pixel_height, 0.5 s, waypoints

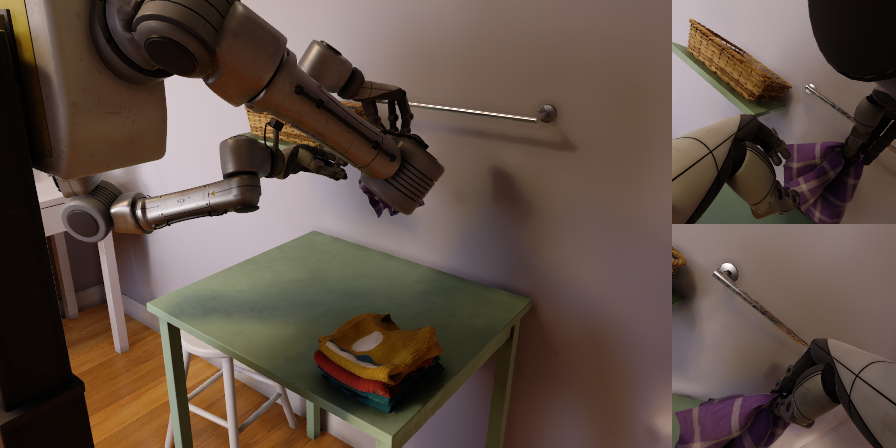R 128 268 1202, 36 93 3, 83 -34 45, 0, tips 16 38 135, 26 52 135, 4 53 136, -11 51 131. L 11 336 1182, 94 34 3, 3 0 -100, 43, tips 14 -22 134, 25 -81 135, 6 -80 135, -11 -81 132. Base. Camera 662, 0 36 93, 100 0 0

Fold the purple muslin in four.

R394136395t504532486i494483492m501489495r500500500 L355174317500500500502t499501500i500499500m500499500r500499500 B500500500
